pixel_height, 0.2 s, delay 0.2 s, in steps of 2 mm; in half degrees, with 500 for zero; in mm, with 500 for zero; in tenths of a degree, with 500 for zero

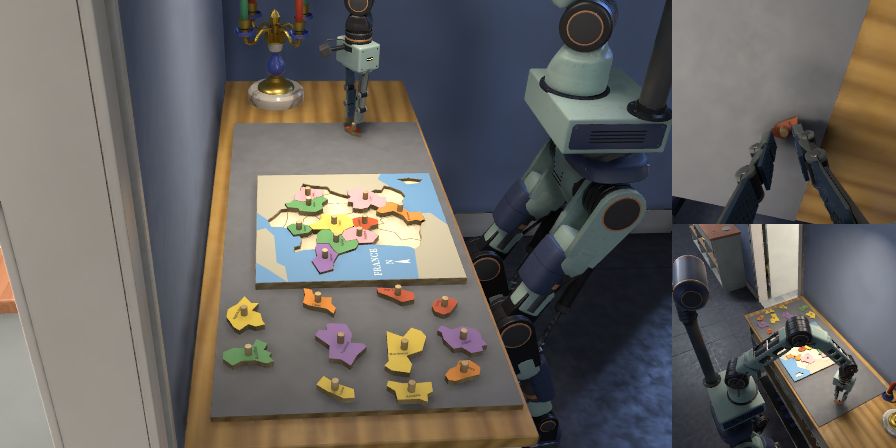R 69 780 1673, 0 100 0, -56 0 83, 24. Base. Camera 1650, 2 55 83, 100 -3 0

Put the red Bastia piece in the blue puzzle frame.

R354119424501500501476
